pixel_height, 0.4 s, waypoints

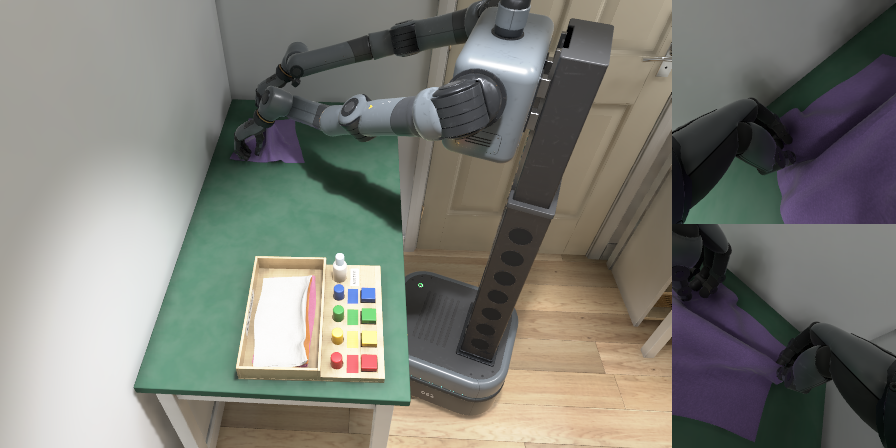R -223 1012 1503, 1 100 0, -100 1 -1, 0, tips 17 46 121, 25 58 124, 6 57 124, -13 53 121. L -265 1034 1315, 5 100 -1, 100 -5 -4, 10, tips 17 -32 124, 25 -59 124, 6 -59 124, -14 -62 121. Base. Camera 1051, 0 72 69, 100 0 0

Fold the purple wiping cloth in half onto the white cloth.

R269111037500500500500t504524487i499482492m500490495r500500500 L247145034500501502508t500500500i501491502m500494502r500500500 B500500500
